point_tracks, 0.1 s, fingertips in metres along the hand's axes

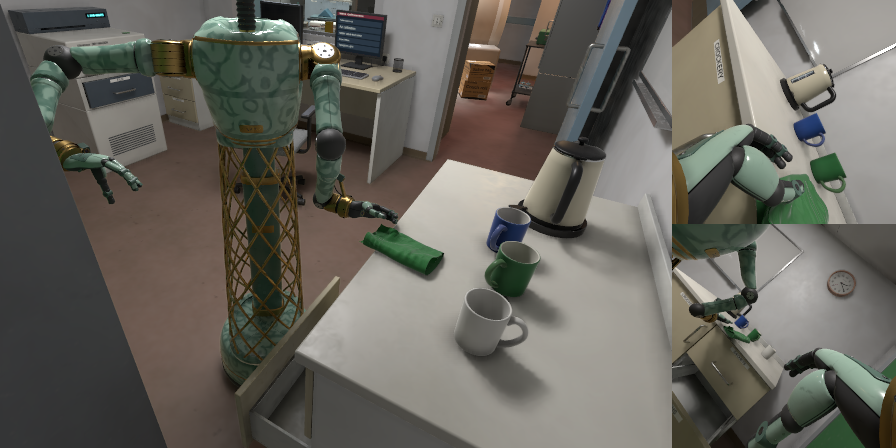R -454 -67 809, 49 80 34, 82 -29 -49, 81, tips 13 -11 103, 18 89 104, 4 89 105. L 136 -18 981, 52 31 -80, -81 -11 -57, 26, tips 12 -20 104, 18 -59 105, 4 -59 105. Camera 1440, 6 -83 -56
0: (81.5, 142.2, 0.768)
1: (109.5, 199.0, 0.834)
2: (135.3, 183.3, 0.784)
3 thumb: (0.013, -0.011, 0.103)
4 index: (0.018, 0.089, 0.104)
5 middle: (0.004, 0.089, 0.105)
10: (360.9, 203.5, 1.076)
11: (381.0, 214.8, 0.968)
12: (394.1, 216.9, 0.994)
13 thumb: (0.012, -0.020, 0.104)
14 index: (0.018, -0.059, 0.105)
15 middle: (0.004, -0.059, 0.105)

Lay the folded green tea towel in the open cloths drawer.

0: (81.5, 142.2, 0.768)
1: (109.5, 199.1, 0.834)
2: (135.3, 183.4, 0.784)
3 thumb: (0.013, -0.010, 0.103)
4 index: (0.018, 0.090, 0.104)
5 middle: (0.003, 0.089, 0.106)
10: (359.1, 201.8, 1.079)
11: (378.5, 213.7, 0.970)
12: (392.1, 215.4, 0.997)
13 thumb: (0.012, -0.019, 0.105)
14 index: (0.018, -0.060, 0.105)
15 middle: (0.004, -0.060, 0.105)
